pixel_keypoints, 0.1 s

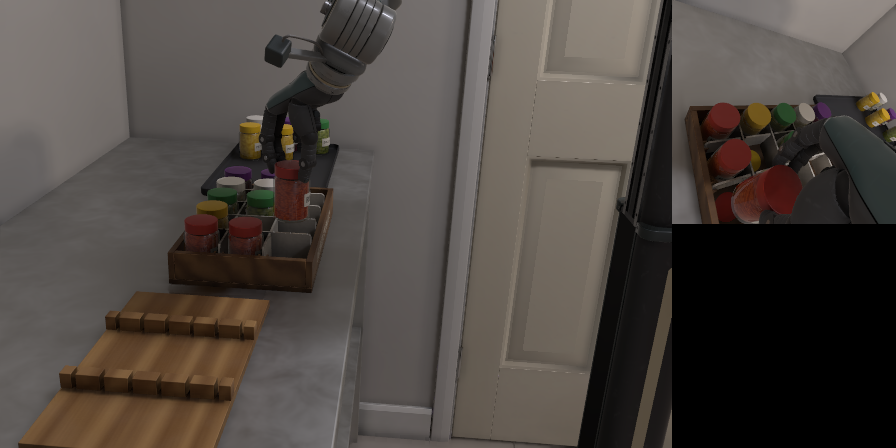R -61 -77 971, -4 93 36, -65 -30 70, 39, tips 15 18 124, 24 72 125, 6 73 125, -10 43 56, -22 42 51. Base. Camera 446, 3 -93 -36

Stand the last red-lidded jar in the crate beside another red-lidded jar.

R455284504463424509444411498t501515497i499494499m501492498r500500500l500500500 B500500500
